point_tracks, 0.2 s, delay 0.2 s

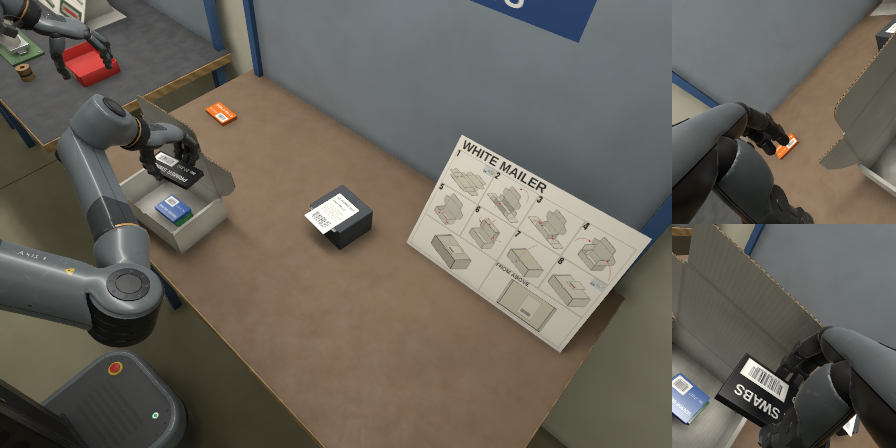R -360 -130 1009, 0 63 77, 55 -65 53, 50, tips 16 10 123, 26 76 125, 6 77 125, -15 78 121. L -576 -362 1071, 1 63 78, -84 43 -33, 75, tips 16 0 123, 28 -92 125, 6 -92 125, -17 -92 121. Base. Camera 1811, 0 -63 -78
0: (152.8, 118.9, 0.917)
1: (157.8, 172.9, 0.991)
2: (181.5, 154.1, 1.028)
3: (0.016, 0.010, 0.123)
4: (0.026, 0.076, 0.125)
5: (0.006, 0.077, 0.125)
6: (-0.015, 0.078, 0.121)
10: (61.4, 15.8, 0.978)
11: (64.3, 72.9, 1.055)
12: (106.4, 60.0, 1.087)
13: (0.016, 0.000, 0.123)
14: (0.028, -0.092, 0.125)
15: (0.006, -0.092, 0.125)
16: (-0.017, -0.092, 0.121)
base: (0.000, 0.000, 0.000)

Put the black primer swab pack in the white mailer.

0: (139.3, 135.1, 0.997)
1: (147.0, 181.6, 1.076)
2: (165.9, 168.0, 1.104)
3: (0.017, 0.021, 0.123)
4: (0.026, 0.070, 0.124)
5: (0.006, 0.074, 0.124)
6: (-0.015, 0.076, 0.121)
10: (61.4, 15.8, 0.978)
11: (64.3, 72.9, 1.056)
12: (106.5, 60.0, 1.088)
14: (0.028, -0.093, 0.125)
15: (0.006, -0.093, 0.125)
